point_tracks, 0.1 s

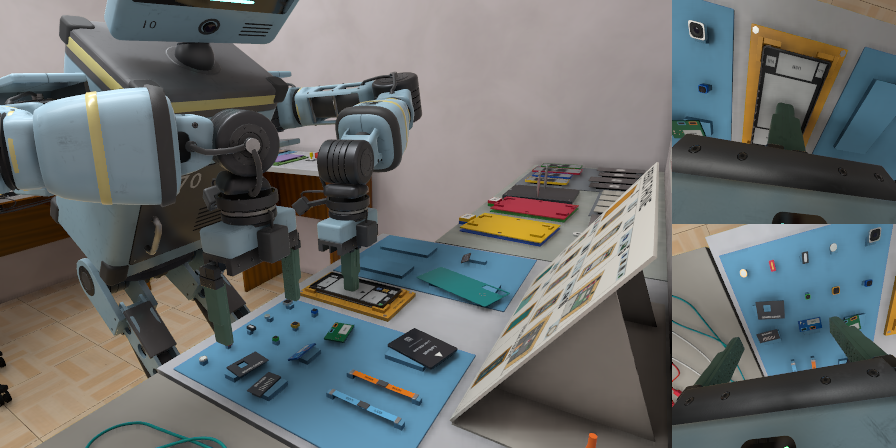R -94 107 541, 5 95 31, 57 -28 77, 110. L 26 101 743, 5 95 31, 58 -28 77, 0. Base. Camera 1098, -5 -95 -31
0: (248.9, 217.3, 0.504)
1: (219.5, 334.3, 0.490)
2: (293.3, 288.3, 0.591)
10: (347.4, 214.7, 0.707)
11: (353.5, 279.5, 0.751)
12: (347.1, 284.0, 0.736)
base: (0.000, 0.000, 0.000)

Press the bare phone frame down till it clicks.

0: (249.3, 217.6, 0.504)
1: (219.9, 334.7, 0.490)
2: (293.6, 288.6, 0.591)
10: (347.5, 219.4, 0.711)
11: (353.6, 283.6, 0.755)
12: (347.1, 288.1, 0.740)
